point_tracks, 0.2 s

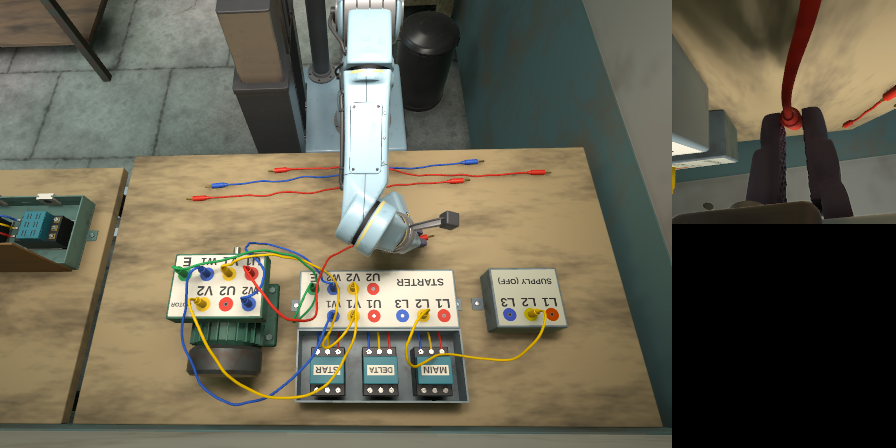R 158 31 763, 58 17 79, -28 -88 39, 11. Base. Camera 779, -4 -40 -92
0: (388.1, 229.5, 0.668)
1: (421.7, 246.9, 0.757)
2: (415.7, 232.0, 0.769)
base: (0.000, 0.000, 0.000)

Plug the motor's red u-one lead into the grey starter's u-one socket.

0: (404.7, 223.7, 0.626)
1: (428.4, 240.6, 0.726)
2: (423.4, 231.0, 0.734)
